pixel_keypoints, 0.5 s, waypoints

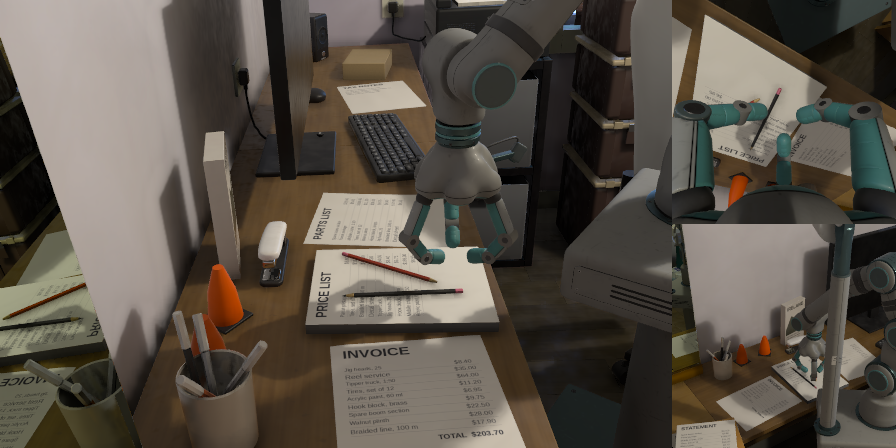R 174 48 955, 6 88 46, -7 47 -88, 42, tips 0 -35 165, 25 14 161, -25 14 161. Camera 590, -5 -88 -47

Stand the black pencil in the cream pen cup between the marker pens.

R618461522612555517618584525t500506496i497499499m503499499
